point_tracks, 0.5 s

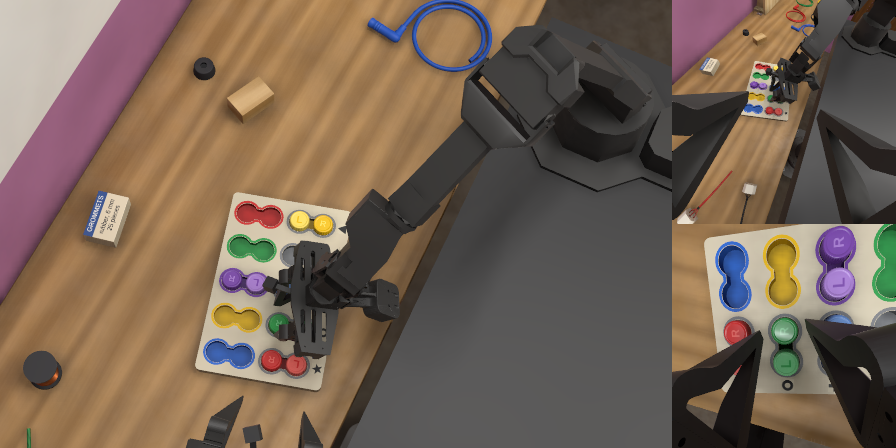R -72 128 1515, -43 35 84, -2 -93 38, 41. L -70 206 1197, 11 -52 85, 97 25 3, 66. Camera 2234, 3 -38 -93
0: (318.4, 291.3, 1.415)
1: (281.6, 339.4, 1.504)
2: (281.6, 295.9, 1.527)
10: (249.4, 497.7, 1.096)
11: (308.4, 425.8, 1.198)
12: (230.4, 405.8, 1.196)

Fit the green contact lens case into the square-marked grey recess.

0: (318.3, 292.0, 1.418)
1: (282.0, 339.7, 1.507)
2: (282.0, 296.4, 1.530)
10: (249.4, 497.8, 1.096)
11: (308.4, 425.8, 1.198)
12: (230.4, 406.0, 1.196)
